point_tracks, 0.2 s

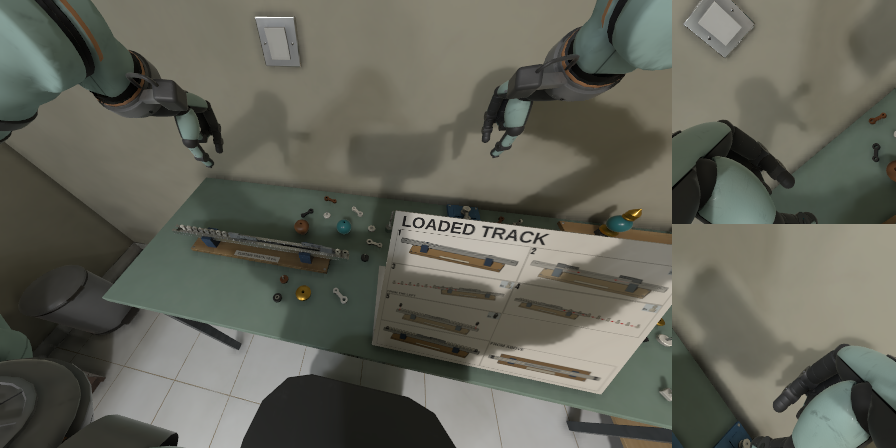R 239 -125 343, 9 60 79, 4 -80 60, 14, tips 13 21 104, 13 58 105, 6 37 62. L -198 -113 360, 4 63 78, -8 78 -63, 14, tips 13 -21 104, 13 -58 105, 6 -37 62. Base. Head 11 41. Camera 539, -3 -63 -78
0: (541.4, 44.8, 0.248)
1: (495.5, 148.2, 0.333)
2: (486.9, 135.2, 0.354)
3: (0.013, 0.021, 0.104)
4: (0.013, 0.058, 0.105)
5: (0.006, 0.037, 0.062)
10: (165.6, 64.7, 0.267)
11: (207.7, 158.8, 0.350)
12: (216.5, 146.6, 0.371)
13: (0.013, -0.021, 0.104)
14: (0.013, -0.058, 0.105)
15: (0.006, -0.037, 0.062)
base: (0.000, 0.000, 0.000)
head: (0.199, 0.720)

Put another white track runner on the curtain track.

0: (592.1, 40.3, 0.248)
1: (536.4, 144.0, 0.334)
2: (524.0, 131.1, 0.354)
3: (0.013, 0.020, 0.104)
10: (166.3, 64.8, 0.268)
11: (208.1, 158.7, 0.350)
12: (216.8, 146.6, 0.371)
14: (0.013, -0.057, 0.105)
head: (0.198, 0.720)
